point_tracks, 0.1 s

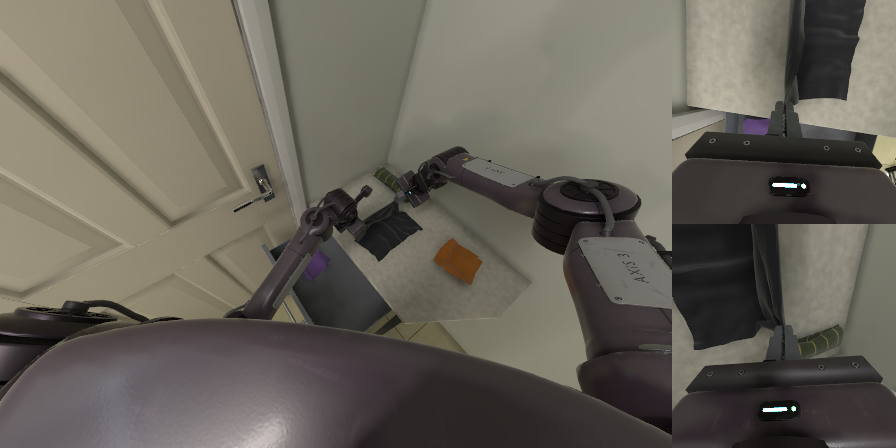R 231 -95 833, -24 22 95, -55 -83 5, 2. L 55 10 746, 21 26 94, 63 70 -34, 2. Base. Head 9 57. Camera 1530, 0 -54 -84
0: (416.0, 185.5, 0.720)
1: (398.9, 200.0, 0.833)
2: (395.5, 195.1, 0.834)
10: (345.4, 215.3, 0.633)
11: (353.7, 228.3, 0.742)
12: (349.4, 223.6, 0.750)
base: (0.000, 0.000, 0.000)
head: (0.153, 0.998)

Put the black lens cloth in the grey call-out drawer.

0: (420.4, 188.4, 0.715)
1: (402.3, 202.3, 0.828)
2: (399.2, 197.8, 0.829)
10: (349.2, 219.2, 0.628)
11: (357.2, 232.0, 0.736)
12: (352.2, 226.8, 0.745)
